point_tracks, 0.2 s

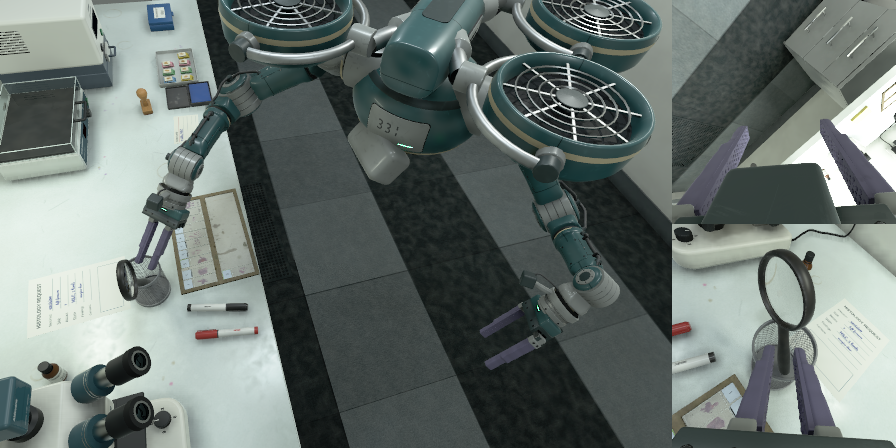R -409 80 900, -43 89 16, -90 -44 5, 21. L 311 249 844, -66 60 45, -19 45 -87, 80. Camera 918, 8 -59 -81
0: (166.0, 210.3, 0.881)
1: (153.9, 264.1, 0.899)
2: (137.6, 255.8, 0.901)
10: (540.6, 316.0, 0.790)
11: (491.9, 364.0, 0.801)
12: (485.5, 329.1, 0.888)

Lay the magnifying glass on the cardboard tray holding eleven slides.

0: (163.6, 216.5, 0.883)
1: (151.6, 270.1, 0.901)
2: (135.3, 261.7, 0.903)
10: (540.6, 316.0, 0.790)
11: (491.8, 363.9, 0.801)
12: (485.4, 329.0, 0.888)
